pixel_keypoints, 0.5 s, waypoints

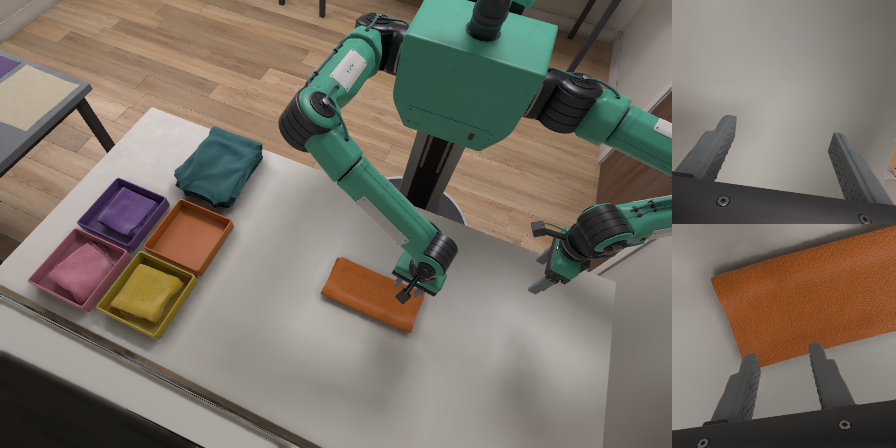R 179 159 1007, -12 46 88, -87 -47 13, 42. L 472 116 933, -17 52 83, 47 -70 54, 79. Base. Camera 1049, 4 -50 -86

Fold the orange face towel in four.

R599591527591621527569605522 L734537500704550500696599500 B500500500
